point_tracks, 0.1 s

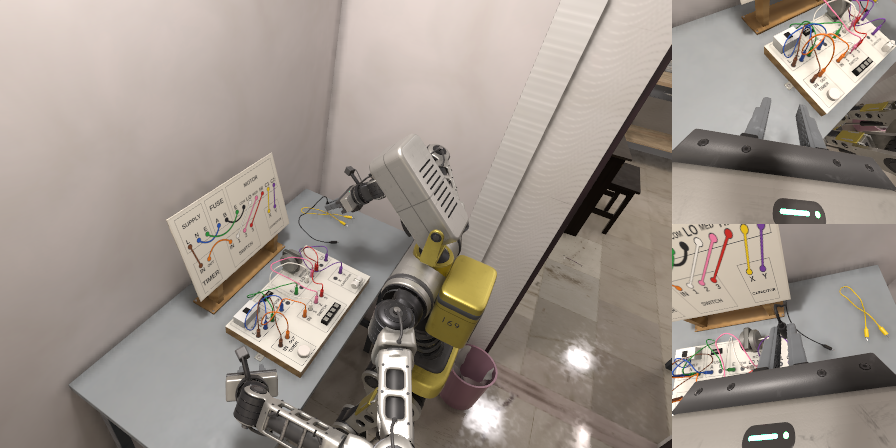R -20 -63 1415, -73 24 64, 45 -53 71, 11. L -207 360 1013, -21 2 98, 98 -2 21, 36. Base. Camera 1960, 12 -76 -63
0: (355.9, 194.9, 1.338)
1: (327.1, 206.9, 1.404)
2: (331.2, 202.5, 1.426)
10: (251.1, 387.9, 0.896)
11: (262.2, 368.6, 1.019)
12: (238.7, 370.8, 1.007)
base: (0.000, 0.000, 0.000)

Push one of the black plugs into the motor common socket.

0: (347.5, 208.4, 1.323)
1: (320.1, 219.3, 1.395)
2: (323.0, 216.3, 1.409)
10: (251.1, 388.0, 0.895)
11: (262.2, 368.6, 1.019)
12: (238.7, 370.8, 1.007)
